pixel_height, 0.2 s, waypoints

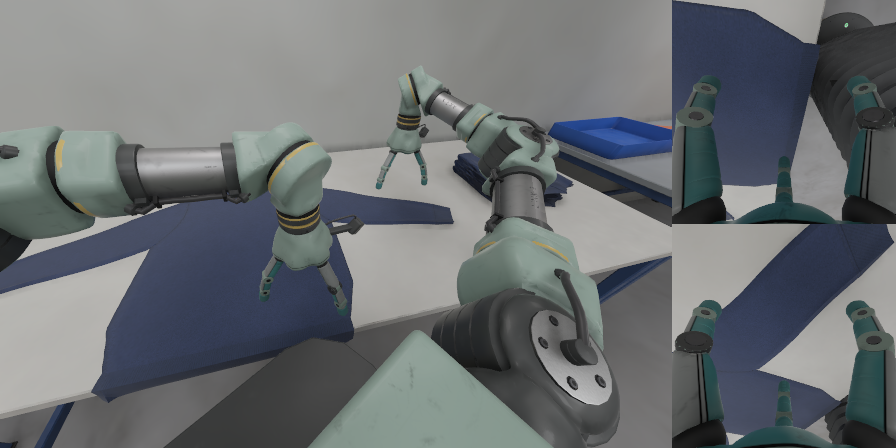R 192 349 625, 0 100 1, 15 1 -99, 142, tips 0 -82 147, 70 41 147, -71 41 147. L -51 361 246, 0 100 0, 76 0 -65, 142, tips 0 82 147, 72 -41 147, -71 -41 147. Base. Head -41 41. Camera 490, 0 66 75, 100 0 0

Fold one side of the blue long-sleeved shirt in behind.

R396175140t500500500i501499499m501500501 L308280129500500500500t500500500i500500500m500500500 B456399638
